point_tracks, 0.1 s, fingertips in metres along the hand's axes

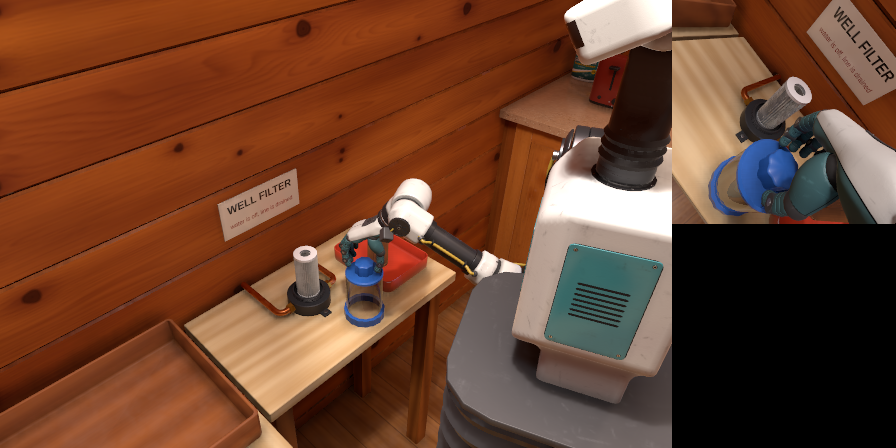R 65 94 1233, 4 81 58, -91 -21 36, 57, tips 15 13 125, 21 84 126, 4 85 125, -13 84 122, -28 85 109. Base. Camera 956, -4 -81 -58
0: (362.2, 221.4, 1.163)
1: (378.1, 267.0, 1.219)
2: (347.7, 259.1, 1.247)
3 thumb: (0.015, 0.013, 0.125)
4 index: (0.021, 0.084, 0.126)
5 middle: (0.004, 0.085, 0.125)
6 ring: (-0.013, 0.084, 0.122)
7 little: (-0.028, 0.085, 0.109)
base: (0.000, 0.000, 0.000)

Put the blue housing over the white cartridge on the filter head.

0: (362.2, 223.1, 1.166)
1: (372.8, 267.2, 1.227)
2: (352.8, 261.9, 1.245)
3 thumb: (0.016, 0.036, 0.121)
4 index: (0.021, 0.071, 0.125)
5 middle: (0.004, 0.076, 0.124)
6 ring: (-0.013, 0.083, 0.122)
